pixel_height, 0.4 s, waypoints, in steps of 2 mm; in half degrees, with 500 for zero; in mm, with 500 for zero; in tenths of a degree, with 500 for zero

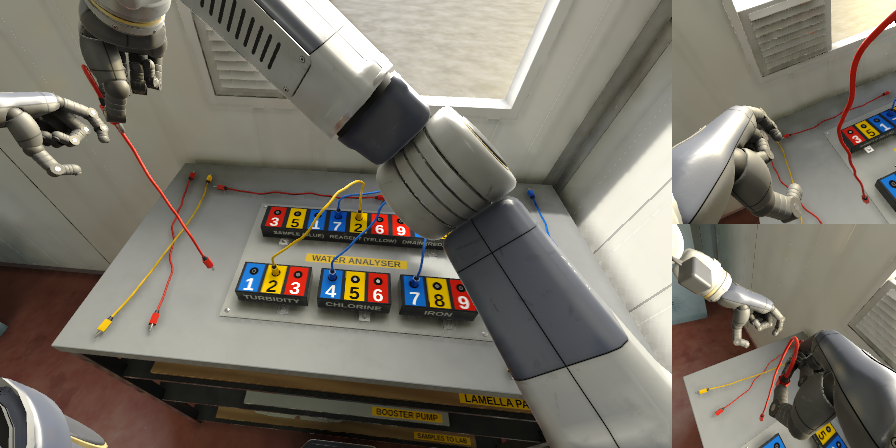R -264 179 338, -29 94 -19, -54 0 84, 2, tips 19 34 107, 19 57 108, 6 45 63, -10 41 56, -22 41 51. L -389 277 406, 41 91 6, -13 12 -98, 39, tips 15 -10 115, 15 -84 115, 7 -44 74, -10 -41 66, -22 -39 60. Base. Camera 1387, 0 73 68, 100 0 0

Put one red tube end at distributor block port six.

R113116605500501501498t501525482i506476480m500500500r500502499l500500499 L118204504491505506499t500500500i500500500m500500500r500500500l500500499 B500500500
